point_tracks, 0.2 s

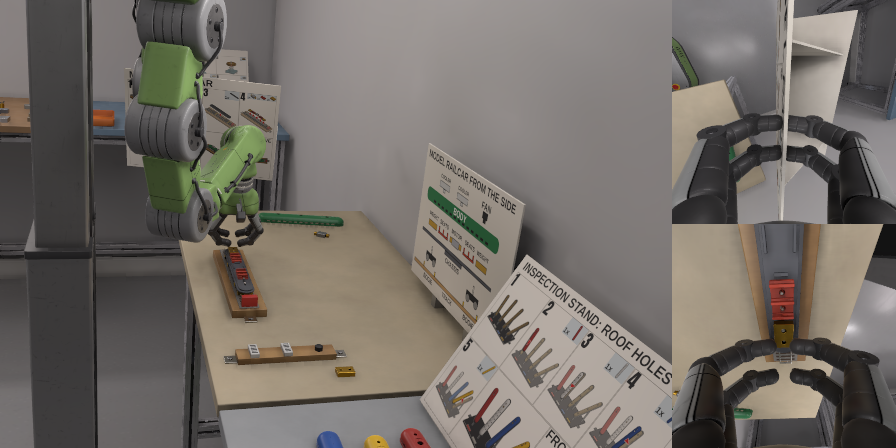R -234 40 1704, -16 82 55, -96 -1 -27, 12, tips 18 -14 131, 18 14 130, -18 14 131, -18 -14 131. L -390 -376 2033, -10 77 63, -1 -63 77, 0, tips 18 6 130, 18 -8 130, -18 -9 130, -18 6 129. Base. Camera 681, 9 -94 -33
0: (236.5, 196.6, 1.637)
1: (238.8, 240.7, 1.708)
2: (224.7, 240.7, 1.699)
3: (0.018, -0.014, 0.131)
4: (0.018, 0.014, 0.130)
5: (-0.018, 0.014, 0.131)
6: (-0.018, -0.014, 0.131)
10: (190.4, 43.6, 1.957)
11: (191.8, 82.6, 2.041)
12: (190.8, 86.2, 2.025)
13: (0.018, 0.006, 0.130)
14: (0.018, -0.008, 0.130)
15: (-0.018, -0.009, 0.130)
16: (-0.018, 0.006, 0.129)
base: (0.000, 0.000, 0.000)

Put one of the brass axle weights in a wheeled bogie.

0: (236.6, 194.8, 1.636)
1: (239.6, 239.0, 1.707)
2: (224.1, 239.0, 1.697)
3: (0.018, -0.017, 0.131)
4: (0.018, 0.017, 0.131)
5: (-0.018, 0.017, 0.131)
6: (-0.018, -0.017, 0.131)
10: (190.4, 43.3, 1.956)
11: (191.9, 82.2, 2.040)
12: (190.8, 85.8, 2.025)
13: (0.018, -0.010, 0.120)
14: (0.018, 0.020, 0.099)
15: (-0.019, 0.019, 0.100)
16: (-0.019, -0.019, 0.110)
